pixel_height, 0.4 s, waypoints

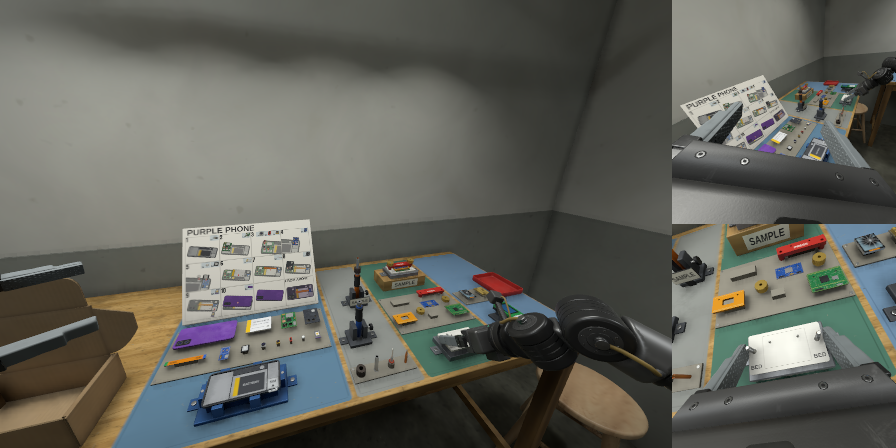R 337 470 477, -19 66 72, 97 0 25, 103. L -373 199 276, 64 7 77, 70 36 -62, 110. Base. Camera 509, 0 31 95, 100 0 0

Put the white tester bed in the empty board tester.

R460337030500500500490 L077295310
